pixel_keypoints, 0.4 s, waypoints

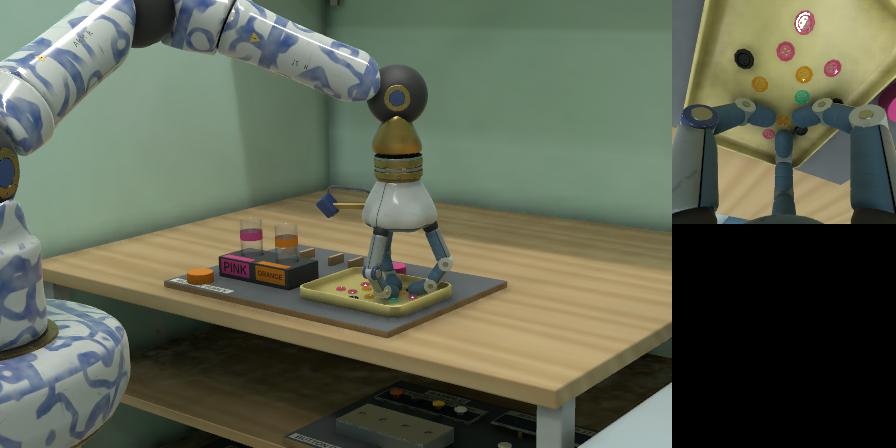R 81 89 1404, 3 97 22, 63 -19 75, 18, tips 0 -17 132, 15 9 133, -14 8 133. Base. Camera 406, -3 -98 -22

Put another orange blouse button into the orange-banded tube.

R562466500555611501571601499t500502500i498499500m502499500
